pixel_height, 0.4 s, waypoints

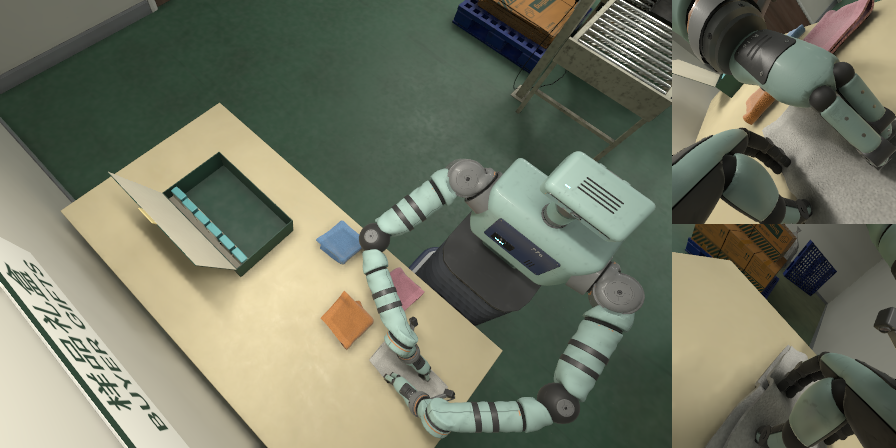R 337 1239 83, 1 100 0, 73 0 -69, 43, tips 13 13 104, 17 67 105, 3 70 105. L 280 1239 23, 0 100 0, 72 0 -69, 41, tips 13 -15 104, 18 -67 105, 3 -70 105. Base. Camera 1257, 7 91 41, 100 -7 0

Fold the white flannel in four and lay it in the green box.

R414365015500501500490t500505500i500494500m500494500 L397385014501499500489t500496499i499505499m500506500 B501500500
